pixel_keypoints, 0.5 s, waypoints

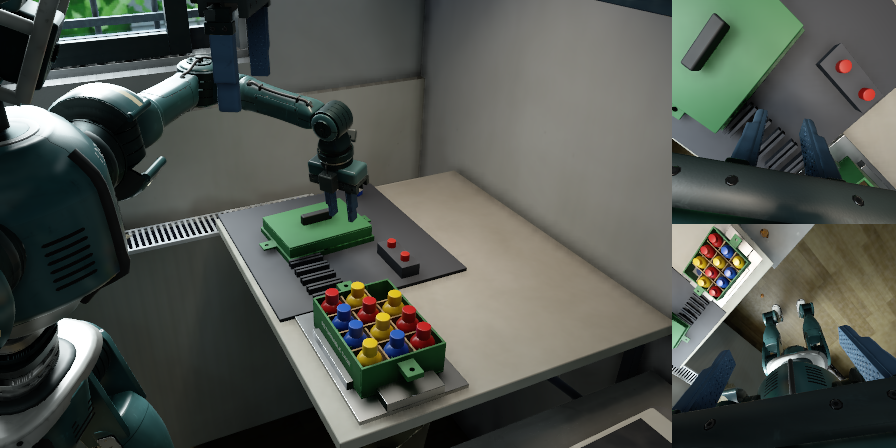R -93 -148 641, 1 87 49, -13 49 -86, 110. L 14 -24 1267, 10 79 60, 83 27 -49, 36. Base. Camera 1597, -1 -87 -49

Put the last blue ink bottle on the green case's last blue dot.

R400117500 L504361620523427622502419620 B500500500
